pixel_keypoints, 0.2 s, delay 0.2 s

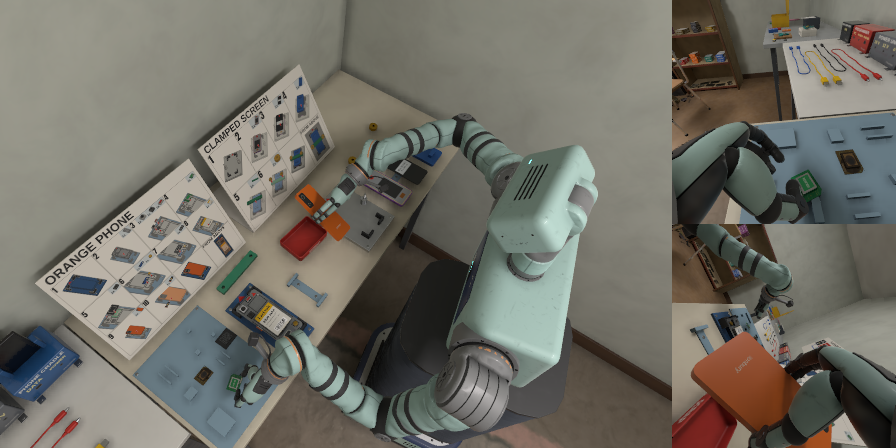R -29 -31 1141, -58 53 62, -43 45 -79, 69, tips 12 -1 104, 17 80 106, 4 81 105. L -221 366 990, -56 11 82, 29 -90 32, 14, tips 15 -21 91, 14 -59 91, 5 -37 62. Base. Camera 1105, 7 -52 -85

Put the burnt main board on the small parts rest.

R515442500494473495481490506t502521500i500483501m500493500 L427751506408723505402746505t500500500i500500500m500500500 B500500500
